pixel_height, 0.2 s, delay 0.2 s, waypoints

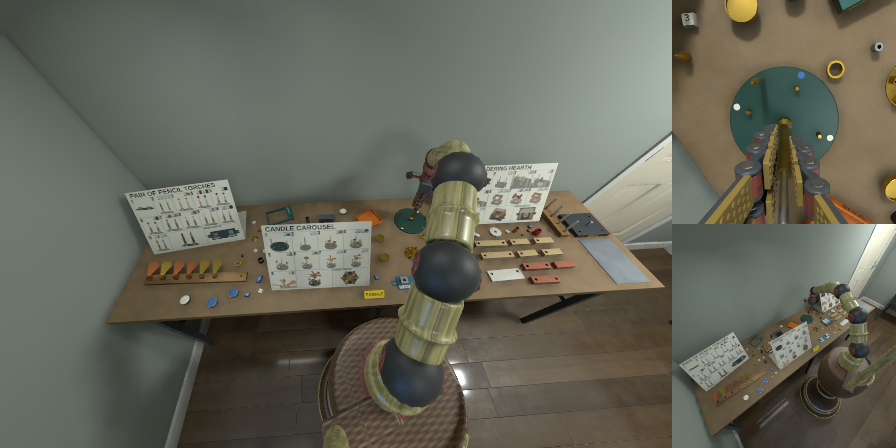R 395 816 741, 0 100 0, -38 0 -93, 11. Base. Camera 938, 0 79 61, 100 0 0

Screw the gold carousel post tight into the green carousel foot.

R415204123501604501490 B501500500
